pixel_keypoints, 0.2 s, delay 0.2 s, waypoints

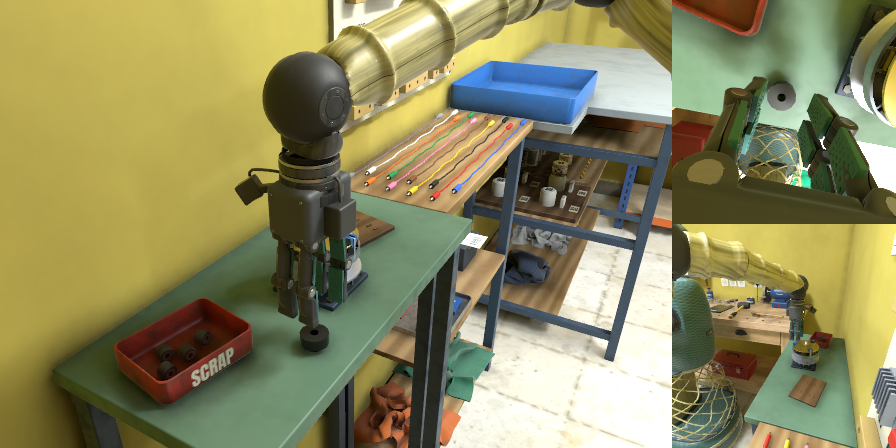R -26 82 653, 0 88 47, 57 -39 72, 44. Camera 1294, -1 -89 -46

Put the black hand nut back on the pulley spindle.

R475482508460639506492600506
